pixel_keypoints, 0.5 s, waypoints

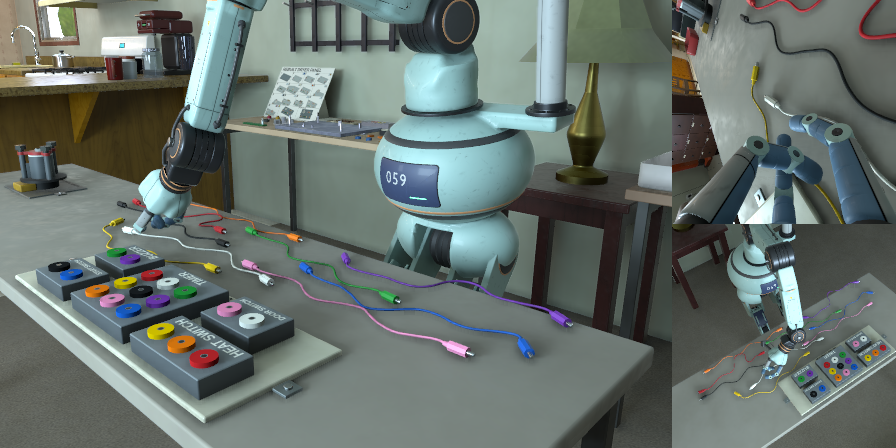R -364 -7 1151, -54 47 70, 46 86 -22, 24, tips 0 28 103, 14 8 147, -13 8 147. Base. Camera 1068, -1 -96 -28

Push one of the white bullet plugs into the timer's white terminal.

R331444529300479518310507521t500500499i500500500m500500500 B500500500
